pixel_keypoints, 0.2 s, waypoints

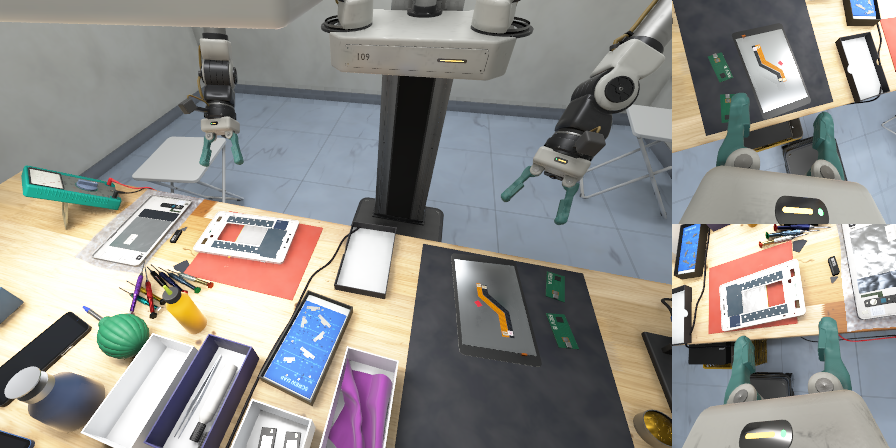R -263 -146 699, 1 100 2, -98 1 22, 72. L 333 -30 514, -43 88 21, -73 -47 50, 72. Camera 513, -5 -69 -72

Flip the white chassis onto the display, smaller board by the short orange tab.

R379352460396435472360433471 L726379497660464494718498497
